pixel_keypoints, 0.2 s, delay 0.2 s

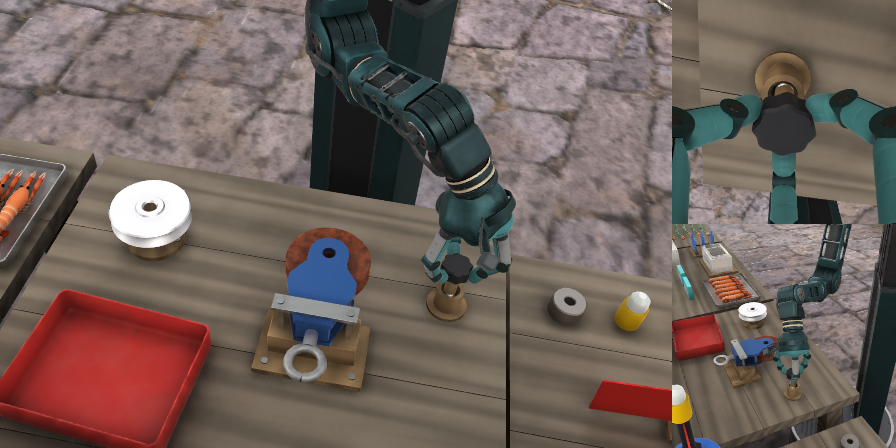R 169 59 958, -6 68 73, -88 -39 28, 35, tips 0 -25 152, 22 13 151, -23 13 152. Base. Camera 823, 6 -68 -73

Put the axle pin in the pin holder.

R635485513631581514604564510t500531483i463479473m539477470 B500500500
